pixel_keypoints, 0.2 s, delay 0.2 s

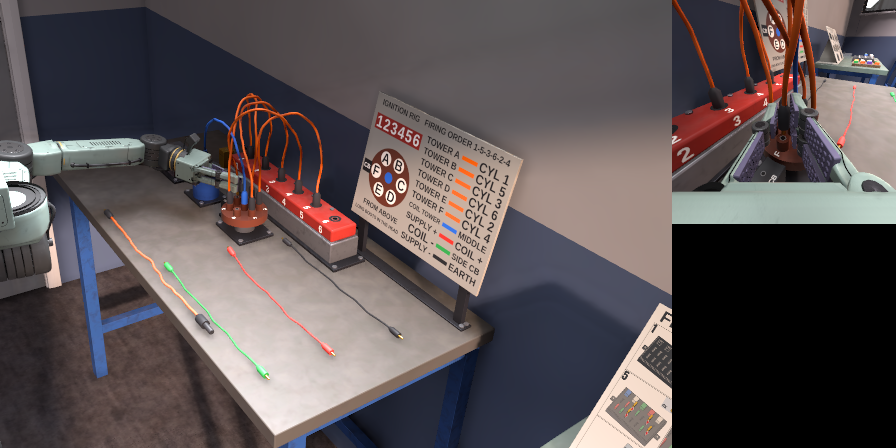R -256 -109 1735, 90 34 -26, -40 43 -81, 14. Base. Camera 909, 7 -87 -50

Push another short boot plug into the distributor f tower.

R358417503400437500395442507 B500500500
